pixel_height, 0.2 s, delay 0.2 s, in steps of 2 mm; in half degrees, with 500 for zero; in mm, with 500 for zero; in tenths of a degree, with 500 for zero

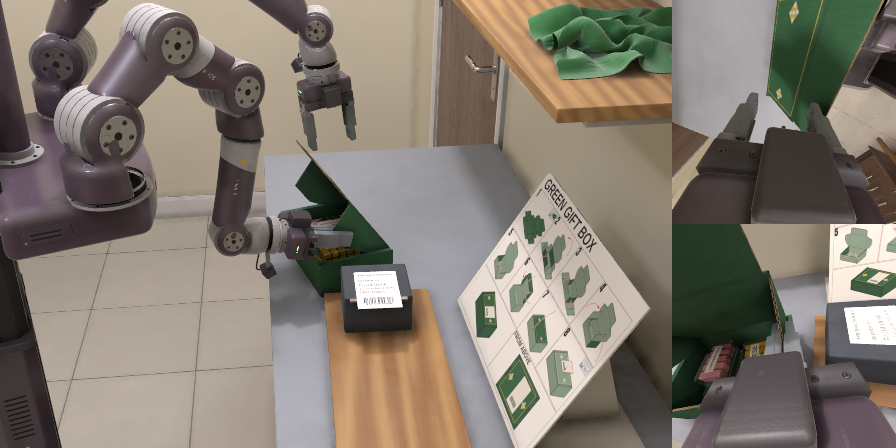R 2 792 1375, 92 22 32, 31 4 -95, 6. L -19 652 1521, 11 99 0, -92 11 -37, 70. Base. Camera 1768, -1 49 87, 100 2 0

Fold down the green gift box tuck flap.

R343236487500500500494 L320160539499500500500 B500500500
